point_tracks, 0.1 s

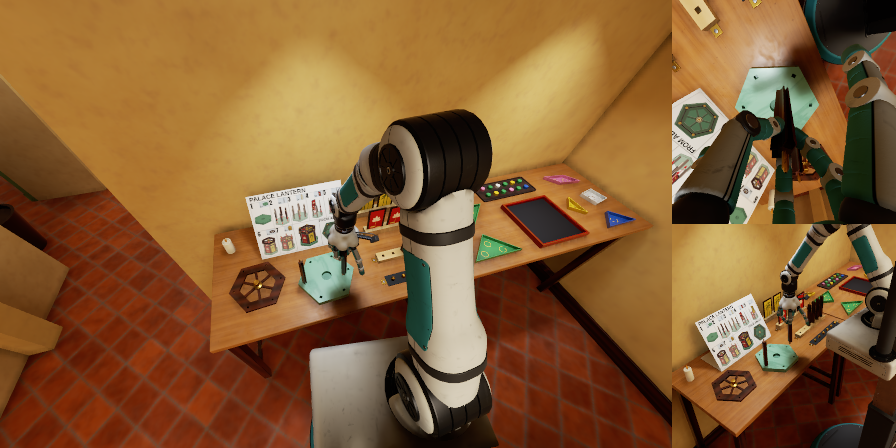R 26 105 877, 0 64 77, -93 29 -24, 7, tips 0 -12 145, 90 -29 145, 7 9 146, -7 9 146, -90 -29 145. Base. Camera 1816, 0 -64 -76
0: (343.0, 231.9, 0.785)
1: (345.8, 251.6, 0.881)
2: (338.7, 254.0, 0.874)
3: (0.000, -0.012, 0.145)
4: (0.090, -0.029, 0.145)
5: (0.007, 0.009, 0.146)
6: (-0.007, 0.009, 0.146)
7: (-0.090, -0.029, 0.145)
base: (0.000, 0.000, 0.000)

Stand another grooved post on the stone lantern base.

0: (335.9, 235.3, 0.774)
1: (337.9, 254.6, 0.870)
2: (333.5, 257.8, 0.861)
3: (0.000, 0.010, 0.130)
4: (0.089, -0.029, 0.145)
5: (-0.006, -0.008, 0.132)
6: (0.005, -0.008, 0.132)
